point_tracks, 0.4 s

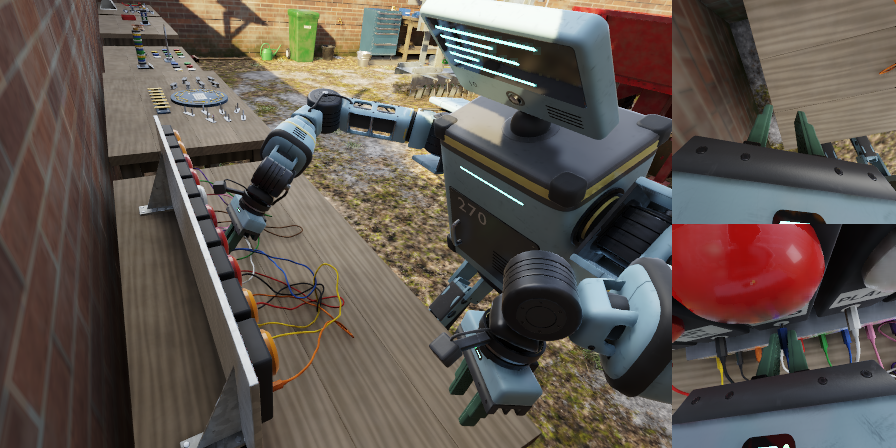R -263 59 845, -58 78 23, -46 -55 70, 12. L 174 242 487, -18 81 56, -5 -57 82, 32. Base. Camera 686, 9 -82 -57
0: (250.0, 207.7, 0.817)
1: (225.0, 252.2, 0.834)
2: (221.7, 244.1, 0.856)
10: (501.2, 346.0, 0.420)
11: (456.8, 383.2, 0.508)
12: (469.8, 420.5, 0.466)
base: (0.000, 0.000, 0.000)

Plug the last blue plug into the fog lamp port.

0: (246.0, 207.9, 0.814)
1: (220.3, 251.2, 0.833)
2: (218.2, 246.1, 0.848)
10: (501.2, 346.4, 0.420)
11: (456.7, 383.6, 0.508)
12: (469.7, 421.0, 0.465)
